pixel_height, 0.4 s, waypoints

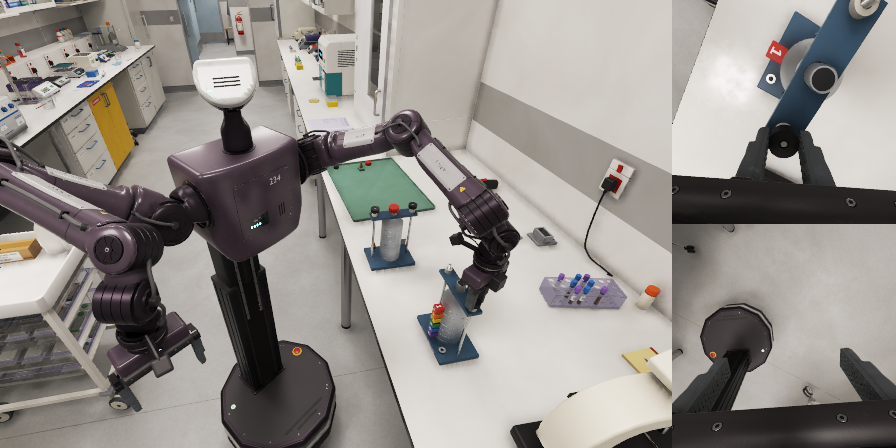R -304 587 337, 0 100 0, -68 0 -73, 110. L 336 660 576, 0 100 1, 82 0 58, 28. Base. Camera 901, -1 59 81, 100 1 0

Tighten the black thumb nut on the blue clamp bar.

R169377314 L474300241499599501494 B500500500
